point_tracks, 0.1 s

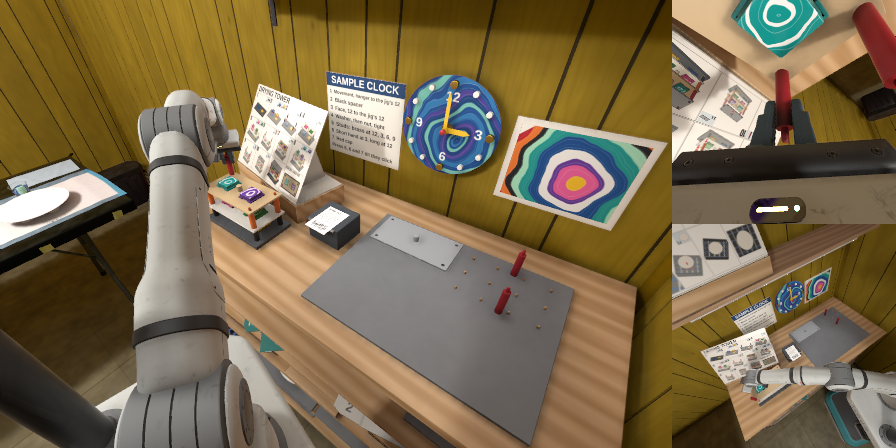R -353 -211 1045, -7 36 93, -98 15 -13, 16. Camera 660, -4 -78 -63
0: (217.0, 136.1, 0.933)
1: (232.8, 157.9, 1.047)
2: (221.4, 159.2, 1.043)

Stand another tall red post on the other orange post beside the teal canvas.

0: (216.6, 135.9, 0.932)
1: (234.9, 157.5, 1.047)
2: (218.9, 159.5, 1.041)
